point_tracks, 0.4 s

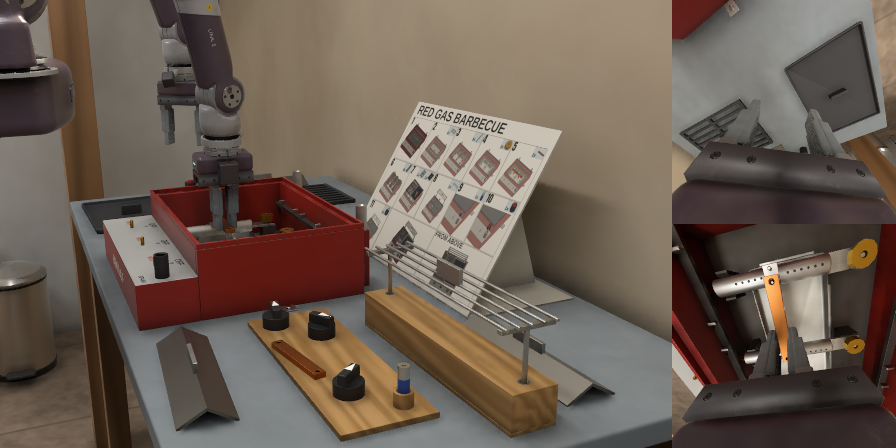R -195 -5 1352, -1 94 33, 93 -11 36, 15. L -320 -181 1639, 1 97 26, -96 -6 28, 64. Base. Camera 439, -2 -96 -27
0: (221.3, 153.3, 1.313)
1: (214.1, 221.1, 1.346)
2: (233.5, 218.9, 1.358)
10: (181.1, 80.5, 1.608)
11: (166.8, 137.1, 1.651)
12: (202.6, 138.5, 1.627)
base: (0.000, 0.000, 0.000)

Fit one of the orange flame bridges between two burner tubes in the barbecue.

0: (221.5, 153.7, 1.314)
1: (218.5, 220.9, 1.350)
2: (229.7, 219.6, 1.357)
10: (181.2, 80.5, 1.608)
11: (167.0, 137.1, 1.651)
12: (202.7, 138.5, 1.627)
